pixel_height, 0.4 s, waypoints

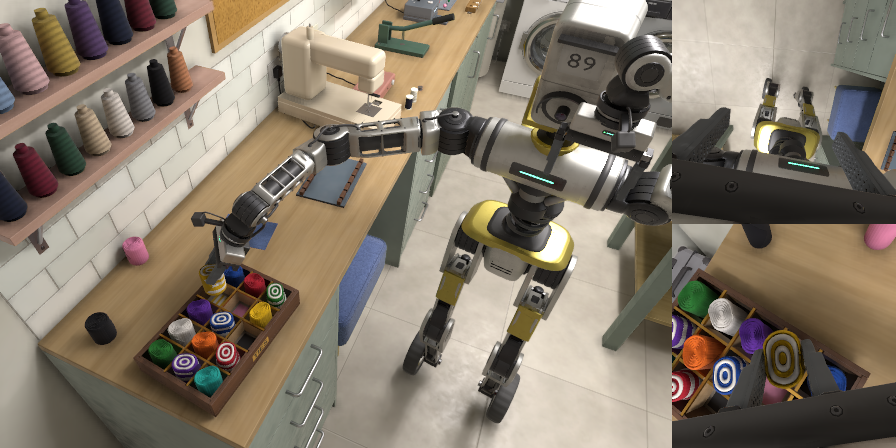R -282 858 689, -52 84 -14, -27 0 96, 37. L 432 511 619, 0 100 0, -84 0 54, 110. Base. Camera 993, 1 71 70, 100 -1 0

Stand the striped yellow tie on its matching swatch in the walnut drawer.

R213282094500500500499 L584178483 B501500500
